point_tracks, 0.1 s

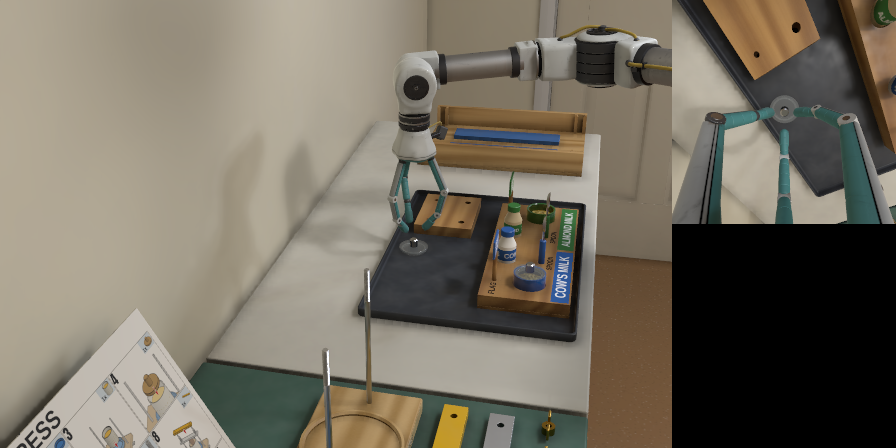R 155 -2 1755, 3 90 43, 24 42 -88, 34, tips 0 -24 199, 20 12 200, -20 12 200. Base. Camera 836, -3 -90 -44
0: (412.9, 166.3, 1.703)
1: (408.2, 216.5, 1.779)
2: (416.8, 227.7, 1.731)
3: (0.000, -0.024, 0.199)
4: (0.020, 0.012, 0.200)
5: (-0.020, 0.012, 0.200)
base: (0.000, 0.000, 0.000)

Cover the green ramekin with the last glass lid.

0: (413.1, 167.5, 1.703)
1: (408.4, 217.3, 1.780)
2: (416.9, 228.6, 1.733)
